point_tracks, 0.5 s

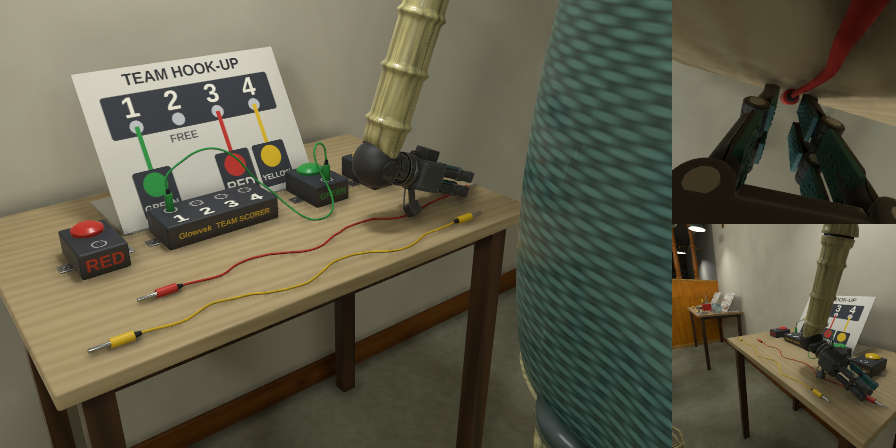R 245 -87 1285, 75 9 66, -60 -34 73, 21. Camera 513, -1 -90 -43
0: (416.6, 171.4, 1.206)
1: (463.8, 183.0, 1.270)
2: (448.8, 177.1, 1.300)

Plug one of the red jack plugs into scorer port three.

0: (413.9, 167.0, 1.200)
1: (457.5, 178.3, 1.271)
2: (450.4, 175.3, 1.285)
